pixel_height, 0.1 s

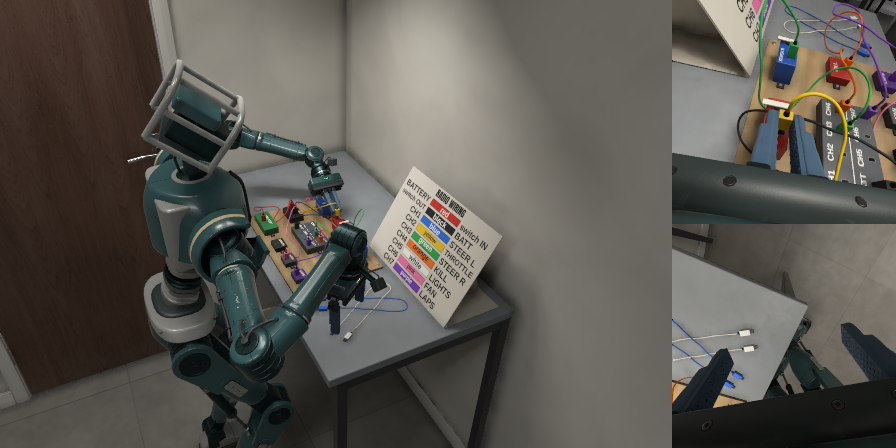R 23 904 945, -1 100 0, -48 0 -88, 110. L -6 1019 1558, 36 53 -77, -90 -1 -43, 13. Base. Camera 1109, 0 57 82, 100 1 0

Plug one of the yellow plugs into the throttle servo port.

R347311205 L334210082500500500487
